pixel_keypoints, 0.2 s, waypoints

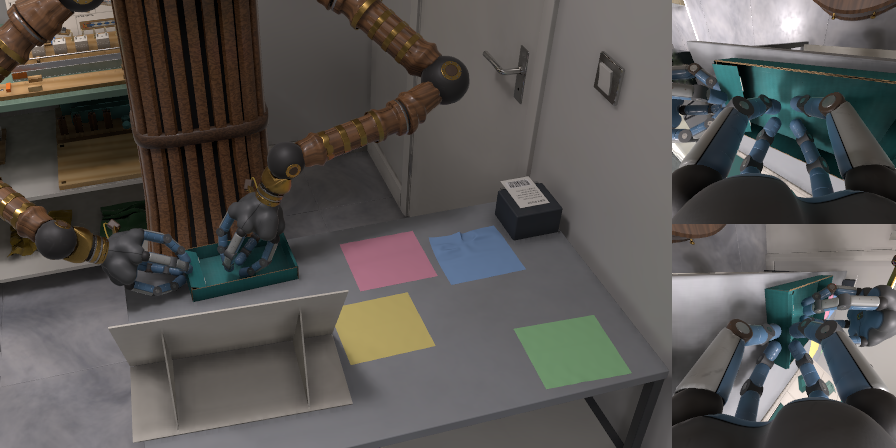R -349 103 1886, 81 25 53, 57 -13 -81, 22, tips 0 -20 179, 22 2 180, 2 22 180, -20 0 179. L -230 86 1919, -44 79 44, 38 -28 88, 27, tips 0 27 181, 20 0 179, 0 -20 179, -28 -1 182. Base. Camera 1296, -1 -78 -62

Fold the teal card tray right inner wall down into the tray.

R296553502342572499347571506t500501500i489491495m491490496r500500500 L423491499405546500394557496t500497501i495500500m500505500r501502501 B500500500
